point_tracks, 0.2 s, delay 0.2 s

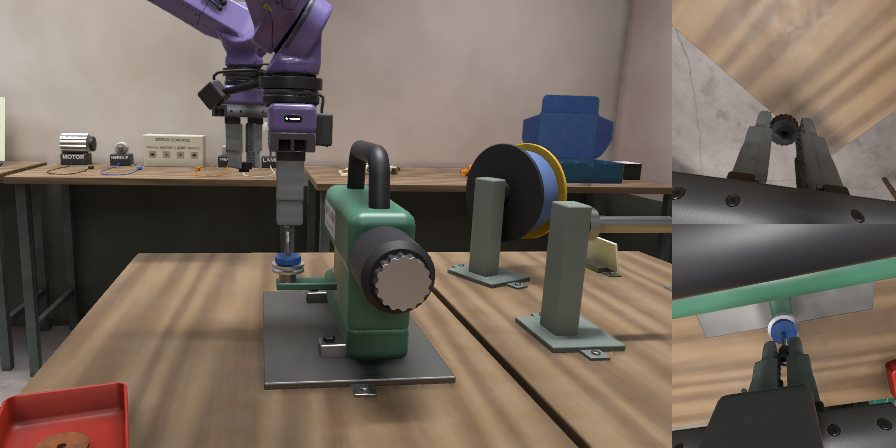R -54 -13 659, -3 98 19, 13 19 -97, 11. L -157 -108 975, -3 98 19, -75 11 -66, 25. Base. Camera 262, 3 -98 -19
0: (289.7, 105.7, 0.636)
1: (287.6, 209.8, 0.674)
2: (289.0, 214.5, 0.644)
10: (243.1, 87.4, 0.952)
11: (231.6, 160.2, 0.960)
12: (254.2, 159.3, 0.990)
base: (0.000, 0.000, 0.000)

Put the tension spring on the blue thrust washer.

0: (289.4, 128.7, 0.641)
1: (287.7, 231.7, 0.674)
2: (288.5, 235.3, 0.654)
10: (243.0, 87.3, 0.952)
11: (238.0, 159.8, 0.968)
12: (248.0, 159.5, 0.981)
